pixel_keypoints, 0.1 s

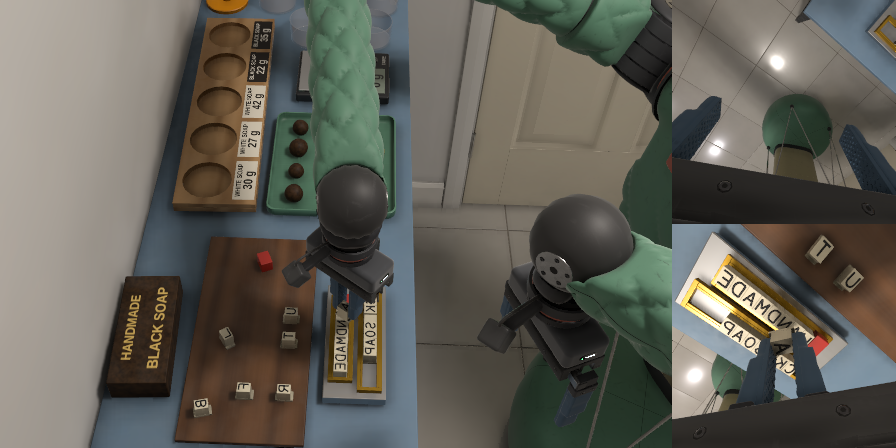R 16 110 1172, -1 66 75, -77 -49 41, 17. L 215 154 911, -1 65 76, -36 -71 61, 110. Camera 1038, 1 -66 -76

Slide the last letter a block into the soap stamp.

R529505522532591525518586515 L721614500
